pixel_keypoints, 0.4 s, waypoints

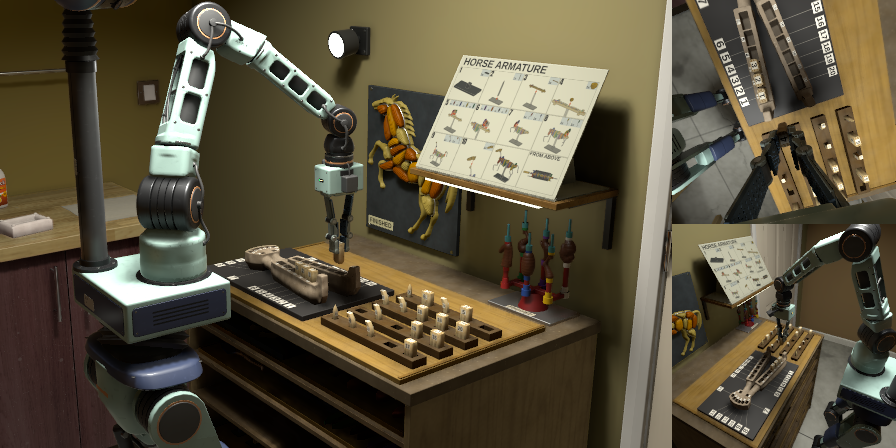R 8 43 2005, 0 96 27, 82 -16 55, 16. Base. Camera 767, 1 -96 -27

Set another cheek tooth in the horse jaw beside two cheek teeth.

R458446556455519558463517553 B500500500
